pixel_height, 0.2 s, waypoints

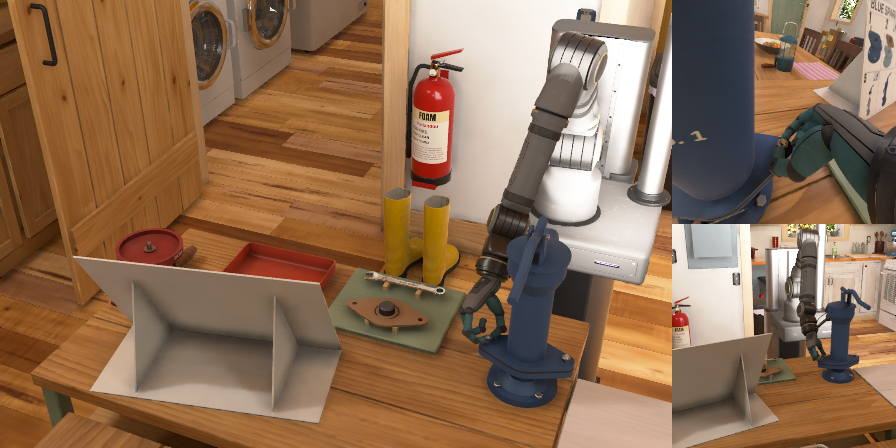R 249 960 1137, 25 84 -48, -91 4 -40, 5, tips 14 26 90, 15 51 92, 5 36 62. Base. Camera 1035, -1 53 85, 100 2 0

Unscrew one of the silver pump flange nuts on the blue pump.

R487342073501497501499t501500499i501496499m500500499 B500500500
